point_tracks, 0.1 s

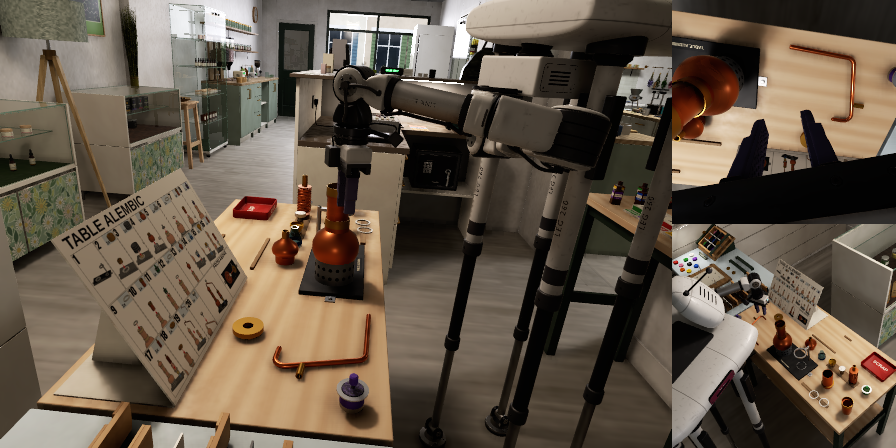R 19 -39 853, -7 93 36, 28 36 -89, 36. Base. Camera 511, 6 -93 -35
0: (349.8, 141.8, 0.811)
1: (340.6, 198.5, 0.878)
2: (349.3, 207.6, 0.829)
base: (0.000, 0.000, 0.000)

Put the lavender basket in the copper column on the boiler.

0: (352.4, 160.3, 0.769)
1: (340.8, 218.9, 0.834)
2: (353.9, 229.1, 0.787)
